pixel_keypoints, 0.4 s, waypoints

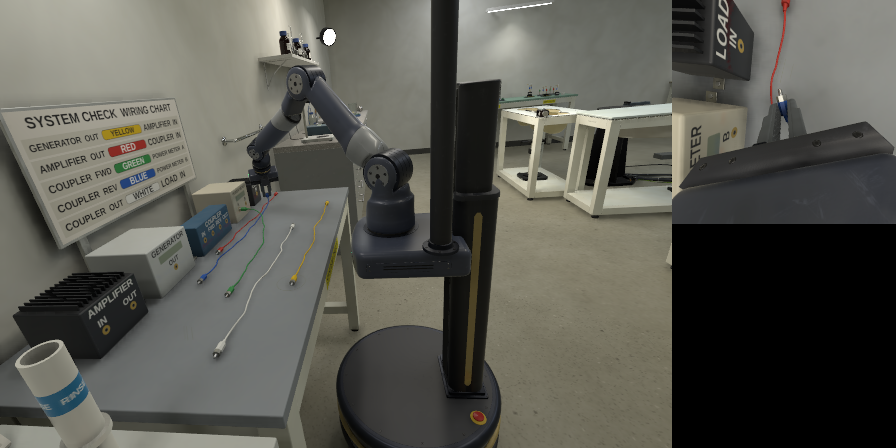R -292 -130 1381, -2 67 74, 96 -20 21, 13. Base. Camera 444, -10 -92 -38

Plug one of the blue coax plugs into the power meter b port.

R430416489426454480430451484 B500500500
